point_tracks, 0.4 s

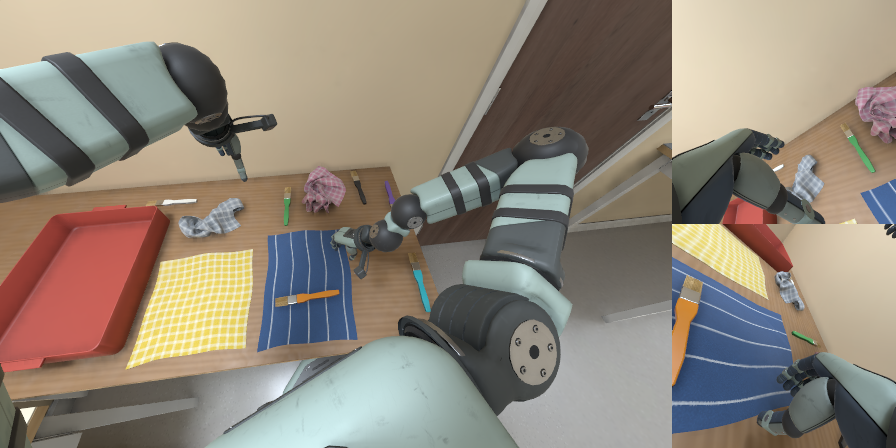R 23 82 654, -1 57 82, -77 -53 36, 39, tips 13 14 105, 17 65 106, 3 66 106, -10 66 103. L -214 -134 488, 0 57 82, 47 72 -50, 81, tips 13 10 103, 18 -89 104, 3 -89 105, -11 -90 102. Base. Head -28 55. Camera 641, 0 -57 -82
0: (344.7, 228.6, 0.555)
1: (351.2, 257.0, 0.643)
2: (335.2, 245.4, 0.664)
3: (0.013, 0.014, 0.105)
4: (0.017, 0.065, 0.106)
5: (0.003, 0.066, 0.106)
6: (-0.010, 0.066, 0.103)
10: (212.0, 106.7, 0.389)
11: (242.8, 176.0, 0.462)
12: (231.3, 148.8, 0.513)
13: (0.013, 0.010, 0.103)
14: (0.018, -0.089, 0.104)
15: (0.003, -0.089, 0.105)
16: (-0.011, -0.090, 0.102)
base: (0.000, 0.000, 0.000)
head: (-0.489, 0.961)

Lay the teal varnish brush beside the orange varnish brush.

0: (375.2, 229.4, 0.556)
1: (378.8, 255.5, 0.648)
2: (359.5, 247.7, 0.662)
3: (0.013, 0.013, 0.105)
5: (0.003, 0.066, 0.105)
10: (211.4, 106.8, 0.389)
11: (242.4, 176.2, 0.462)
12: (230.9, 149.0, 0.512)
head: (-0.488, 0.960)
